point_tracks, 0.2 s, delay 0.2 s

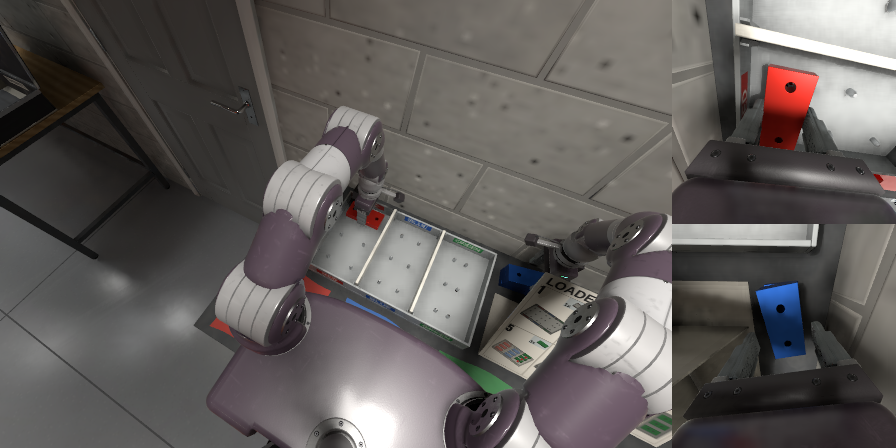R 557 140 828, 0 50 86, 30 -82 48, 74. L 97 -32 975, 0 50 86, -48 76 -44, 54. Base. Camera 876, 0 -51 -86
0: (565.2, 255.9, 0.724)
1: (536.6, 289.4, 0.805)
2: (535.7, 258.6, 0.850)
10: (368.3, 191.2, 0.871)
11: (359.8, 221.6, 0.959)
12: (369.6, 204.8, 0.991)
base: (0.000, 0.000, 0.000)

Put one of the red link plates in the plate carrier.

0: (565.1, 255.9, 0.724)
1: (536.5, 289.3, 0.805)
2: (535.6, 258.6, 0.850)
10: (368.0, 193.1, 0.879)
11: (360.3, 221.9, 0.969)
12: (368.7, 207.5, 0.997)
